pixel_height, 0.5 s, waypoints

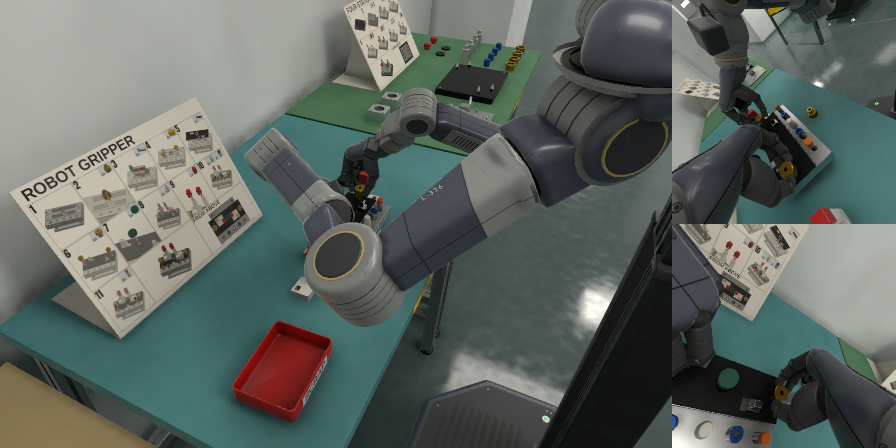R 57 599 897, 0 100 0, -75 0 66, 17, tips 15 31 124, 23 64 125, 6 62 124, -10 40 63, -21 39 57. L -17 599 752, 0 100 0, -60 0 -80, 17, tips 14 -32 124, 23 -63 125, 6 -64 124, -10 -40 63, -21 -39 57. Base. Camera 701, 0 62 79, 100 -1 0

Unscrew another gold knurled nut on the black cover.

R360186103499392500485t501520493i499488496m501491497r500500495l501501497 L326228102500393500486t502480493i498511497m500510497r500500495l500499496 B500501500
